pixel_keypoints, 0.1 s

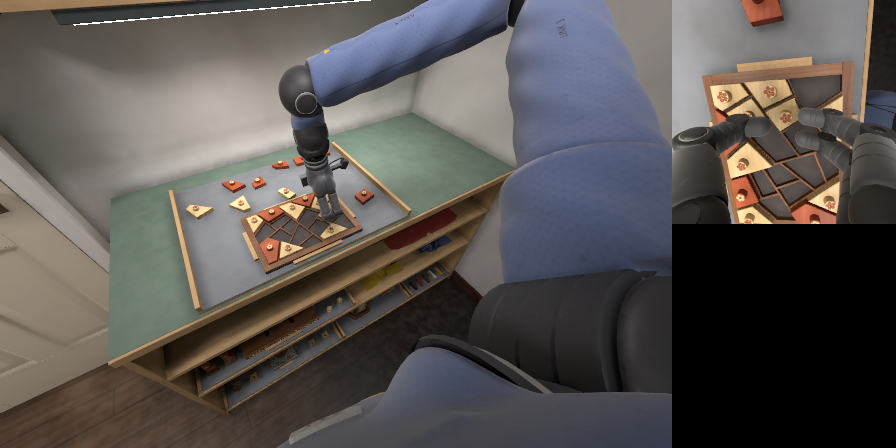R -31 -50 792, 10 58 81, 38 73 -56, 30, tips 0 -27 158, 15 25 160, -15 25 160. Base. Camera 1433, 0 -69 -73

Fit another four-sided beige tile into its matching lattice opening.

R481435499482468501495483503t500500500i500500500m500500500 B500500500
